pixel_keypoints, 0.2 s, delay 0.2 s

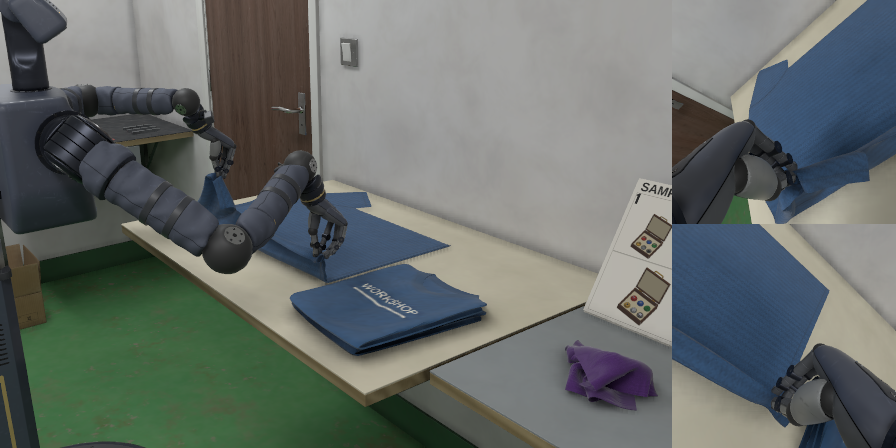R -37 63 1739, -17 97 18, 79 3 61, 0, tips 15 37 125, 22 51 126, 4 52 126, -12 47 122, -28 49 109. L -320 -142 2076, -8 96 26, -81 9 -58, 0, tips 15 -40 124, 23 -50 126, 3 -49 125, -12 -47 122, -28 -49 109. Base. Camera 1489, -2 -95 -32

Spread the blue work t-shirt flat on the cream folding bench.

R505463513487536506494538507t504533484i498482492m501490495r500500500l500500500 L410359520402421517409422517t504470486i495519491m502508495r500500500l500500500 B500500500
